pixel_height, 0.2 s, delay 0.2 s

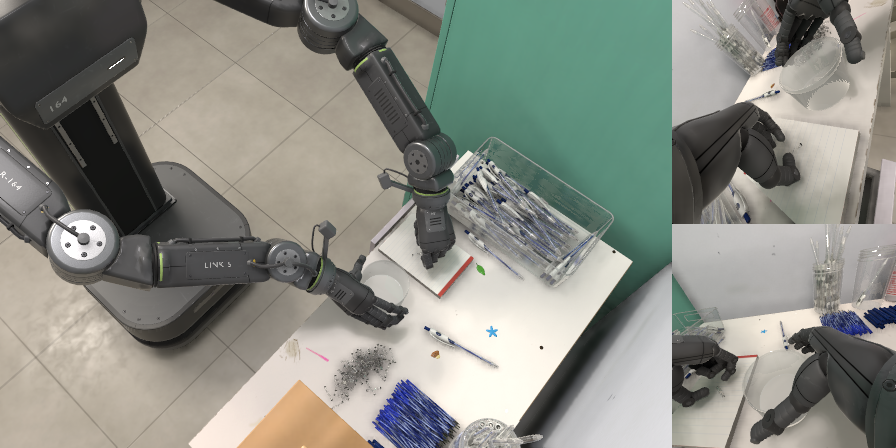R 93 972 397, 64 64 43, 55 0 -83, 81, tips 13 -22 96, 17 99 98, 3 100 99, -11 100 96, -24 98 78. L 171 1005 476, 0 100 0, -18 0 98, 11, tips 14 -22 90, 14 -55 92, 5 -37 62, -8 -34 56, -18 -33 50. Camera 1027, 1 88 47, 100 -1 0

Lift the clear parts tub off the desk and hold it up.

R385285045500500500500t501501501i500500500m500501500r500500500l500499501 L421253013500500499494t501494498i502506497m500500499r500500499l500500499
